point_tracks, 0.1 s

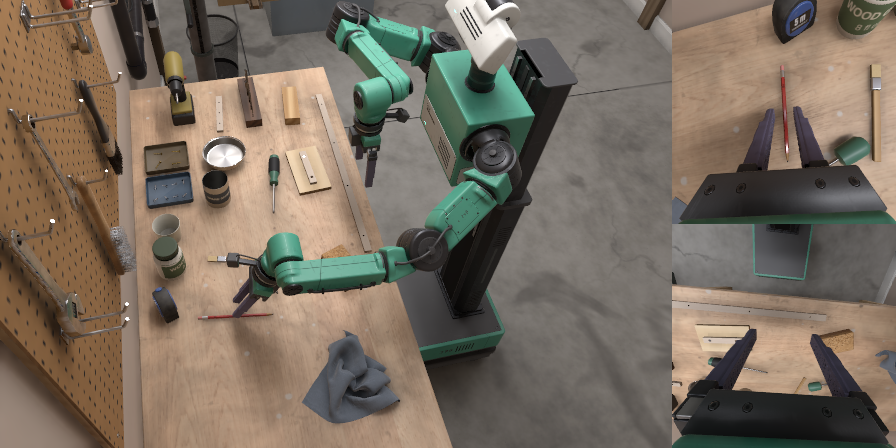R 68 -134 1437, -3 59 80, 23 79 -57, 80. L -223 187 1354, -52 57 63, -10 -78 62, 27. Camera 2134, 3 -60 -80
0: (366.7, 131.9, 1.341)
1: (357.8, 152.6, 1.466)
2: (368.3, 182.9, 1.409)
10: (260.5, 278.2, 1.278)
11: (237.1, 296.2, 1.369)
12: (237.0, 314.1, 1.340)

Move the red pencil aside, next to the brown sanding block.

0: (366.6, 131.8, 1.341)
1: (357.7, 152.6, 1.466)
2: (368.2, 182.9, 1.409)
10: (260.1, 279.9, 1.282)
11: (236.9, 297.3, 1.373)
12: (236.7, 315.2, 1.344)
